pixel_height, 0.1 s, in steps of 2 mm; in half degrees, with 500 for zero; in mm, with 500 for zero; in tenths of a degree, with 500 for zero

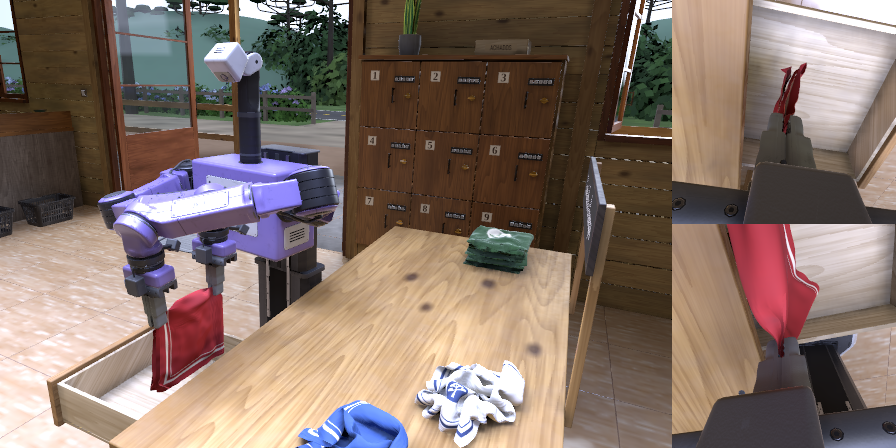R -277 479 1032, -1 100 -1, -89 0 46, 3. L -358 479 874, 4 100 8, -89 0 45, 5. Base. Camera 1414, 1 29 96, 100 -2 0

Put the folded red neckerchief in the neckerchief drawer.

R221300453497498495497 L165334453498498495502 B500500500
